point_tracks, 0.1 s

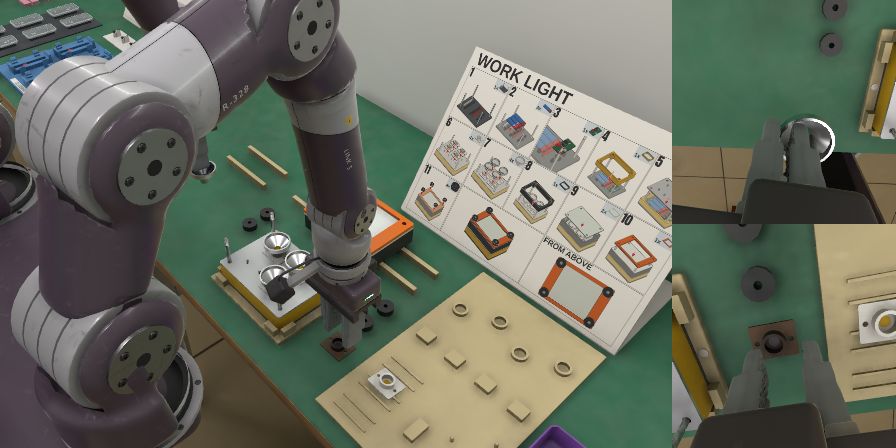R 9 143 871, 1 73 68, 66 50 -56, 28. L -220 -103 1004, 1 74 67, 55 56 -62, 8. Base. Camera 1543, 0 -74 -67
0: (341.2, 267.4, 0.790)
1: (330.1, 317.1, 0.885)
2: (353.5, 338.0, 0.858)
10: (183.4, 91.7, 0.923)
11: (199.9, 162.6, 0.996)
12: (192.8, 153.9, 1.013)
base: (0.000, 0.000, 0.000)

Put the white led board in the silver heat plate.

0: (366.1, 273.3, 0.754)
1: (350.8, 323.4, 0.851)
2: (377.8, 347.5, 0.821)
10: (183.3, 91.7, 0.923)
11: (199.8, 162.5, 0.996)
12: (192.8, 154.0, 1.012)
